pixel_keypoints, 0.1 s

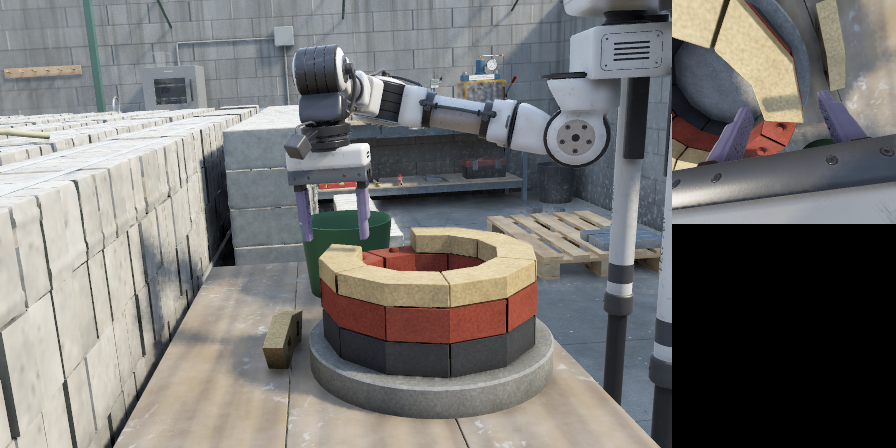R -1 10 882, 9 97 22, -97 4 24, 72. Base. Camera 389, -5 -97 -22

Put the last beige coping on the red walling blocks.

R461386503504505503442513500 B500500500
